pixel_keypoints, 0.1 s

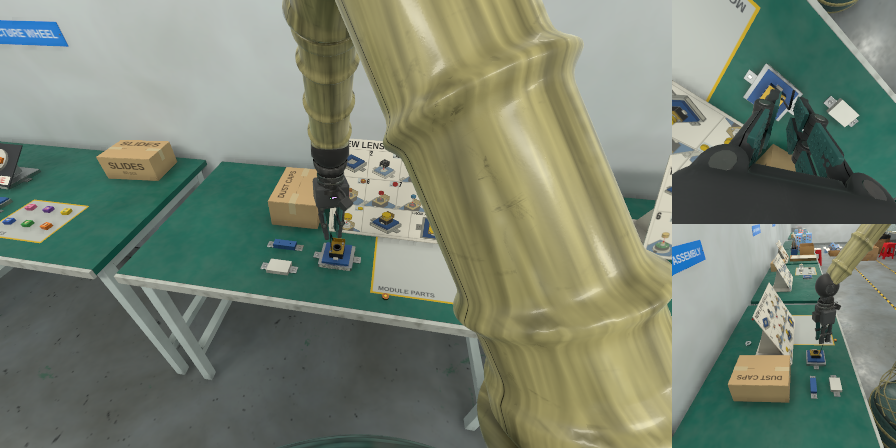R -12 11 793, 0 77 64, -98 14 -16, 20. Base. Camera 667, 0 -76 -65

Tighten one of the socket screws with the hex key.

R494449497506501503483508495 B500500500
